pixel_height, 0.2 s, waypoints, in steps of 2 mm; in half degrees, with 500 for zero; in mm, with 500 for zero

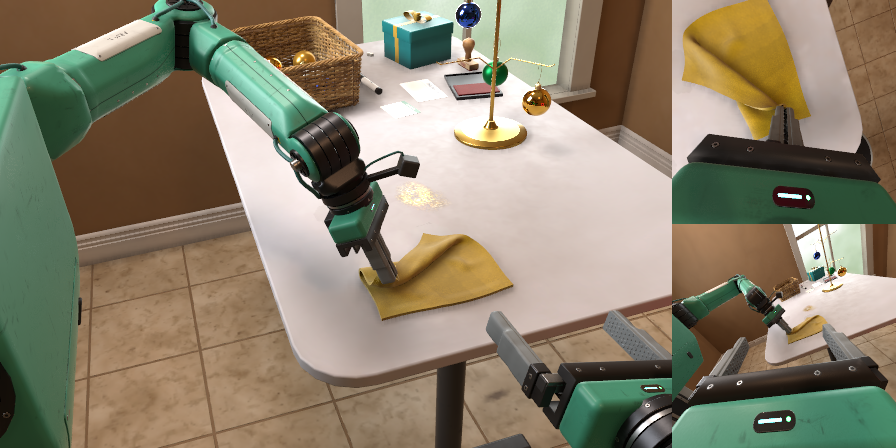R 169 400 425, -26 7 96, 94 26 23, 110. L 35 576 744, 36 93 -10, -26 0 -97, 3. Camera 1373, -4 55 83, 100 7 0

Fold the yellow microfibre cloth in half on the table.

R560326487500500500500 L387278394499511499497
